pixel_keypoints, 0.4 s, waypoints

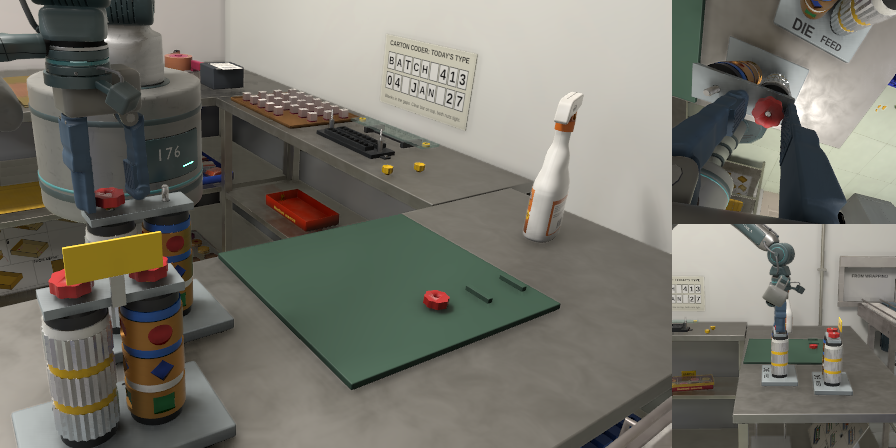R -283 -29 714, -7 91 40, -77 21 -60, 45. Camera 477, 7 -91 -41

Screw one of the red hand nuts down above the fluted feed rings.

R260311490277450505262483477
